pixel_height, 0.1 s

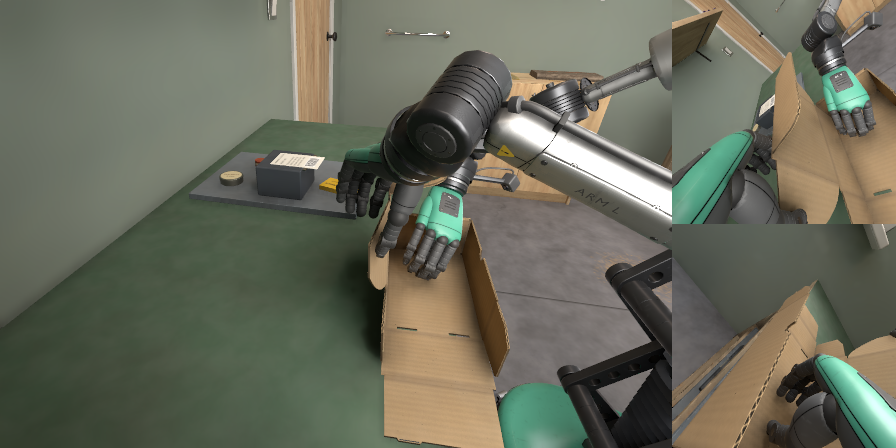R 169 406 544, -30 95 5, -14 0 -99, 30, tips 15 25 124, 21 69 125, 4 70 125, -13 70 121, -27 72 110. L 55 242 403, -19 97 12, 11 14 -98, 58, tips 16 -11 124, 21 -83 125, 4 -84 125, -12 -84 122, -27 -86 110. Base. Camera 425, 1 51 86, 100 -2 0

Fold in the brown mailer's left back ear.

R423270005503500499507t500500500i502513502m500500500l500501500 L361225180498516503501t498501500i500501500m500501500r500500500
